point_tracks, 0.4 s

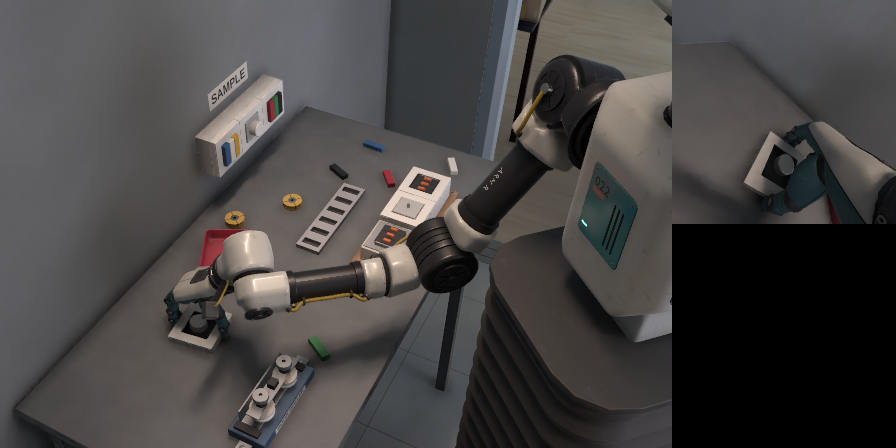R -240 178 1315, 0 73 69, -94 -23 25, 79, tips 15 0 125, 23 94 126, 7 94 126, -10 41 59, -21 40 53. Base. Camera 1042, 0 -73 -68
0: (190.2, 277.7, 1.233)
1: (224.7, 331.1, 1.302)
2: (174.8, 316.1, 1.327)
3: (0.015, 0.000, 0.125)
4: (0.023, 0.094, 0.126)
5: (0.007, 0.094, 0.126)
6: (-0.010, 0.041, 0.059)
7: (-0.021, 0.040, 0.053)
base: (0.000, 0.000, 0.000)

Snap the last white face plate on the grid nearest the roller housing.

0: (191.0, 267.6, 1.220)
1: (221.7, 321.1, 1.292)
2: (178.8, 308.1, 1.313)
3: (0.016, 0.023, 0.125)
4: (0.023, 0.081, 0.127)
5: (0.007, 0.082, 0.125)
6: (-0.010, 0.042, 0.056)
7: (-0.021, 0.040, 0.052)
